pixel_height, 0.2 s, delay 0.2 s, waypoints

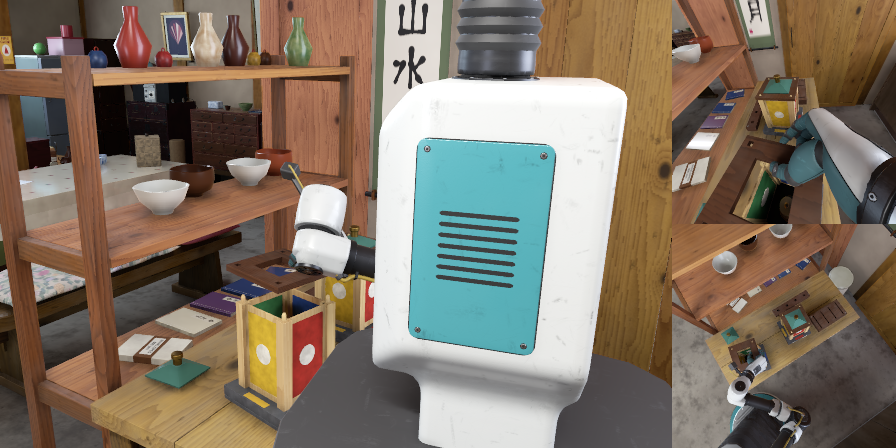R -55 372 1065, -50 74 44, 68 3 73, 19, tips 16 22 125, 16 66 126, 7 45 63, -10 43 56, -22 42 51. Base. Camera 640, 0 27 96, 100 -1 0

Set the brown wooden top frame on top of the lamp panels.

R309272242497503498485t502518496i502483495m500500500r500500500l501499501 B500501500
